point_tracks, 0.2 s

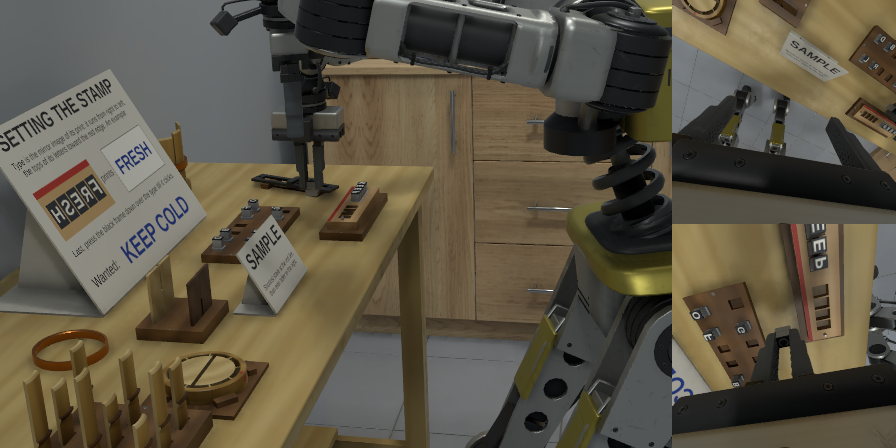R -41 -72 1849, 5 94 34, 97 4 -24, 14. L -55 -143 1483, 6 94 34, -5 -34 94, 110. Base. Camera 1427, -6 -94 -34
0: (306.1, 108.4, 1.807)
1: (300.4, 178.8, 1.853)
2: (320.5, 179.4, 1.844)
10: (287.0, 24.7, 1.442)
11: (293.2, 103.4, 1.544)
12: (294.2, 127.9, 1.422)
base: (0.000, 0.000, 0.000)

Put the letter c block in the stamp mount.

0: (331.8, 108.3, 1.818)
1: (327.3, 178.5, 1.863)
2: (344.5, 178.9, 1.855)
10: (287.1, 24.6, 1.442)
11: (293.1, 103.4, 1.544)
12: (294.2, 127.9, 1.422)
